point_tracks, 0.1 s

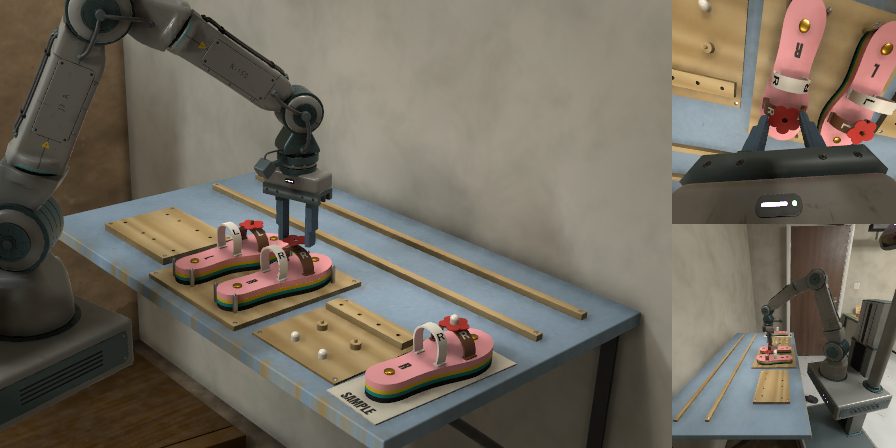R -67 20 1633, -3 93 37, -86 -21 47, 43. Base. Camera 719, 3 -93 -37
0: (296.7, 168.6, 1.589)
1: (311.4, 238.9, 1.618)
2: (280.6, 231.0, 1.648)
base: (0.000, 0.000, 0.000)

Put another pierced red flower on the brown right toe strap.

0: (296.8, 172.6, 1.592)
1: (310.4, 242.5, 1.622)
2: (281.5, 235.0, 1.650)
